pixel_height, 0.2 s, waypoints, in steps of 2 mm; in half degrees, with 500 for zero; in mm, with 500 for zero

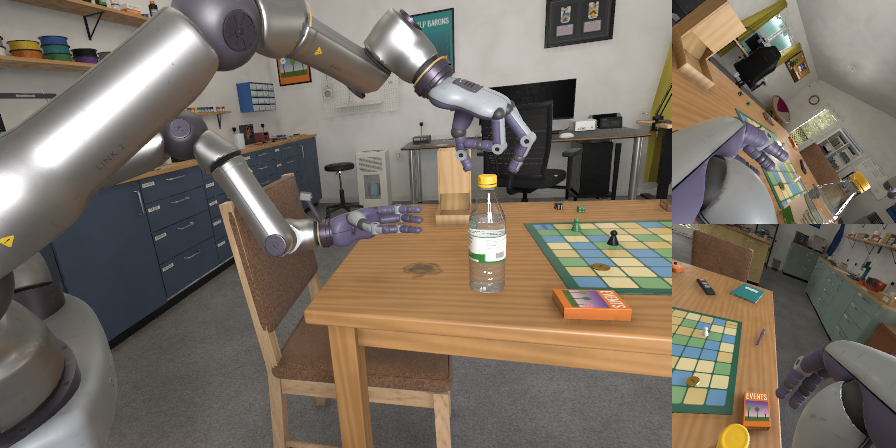R 245 103 638, 19 97 16, 77 -4 -64, 60, tips 16 13 137, 26 90 138, 6 90 138, -11 31 88. L 107 223 748, 74 -5 -67, -68 -1 -74, 100, tips 16 7 136, 28 -110 138, 5 -110 138, -17 -110 134. Camera 1099, -3 28 96, 99 10 0

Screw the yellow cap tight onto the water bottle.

R507156504500500501501t500500500i500500500m500500500r500500500 L399221438t500500500i500500500m500500500r500501500
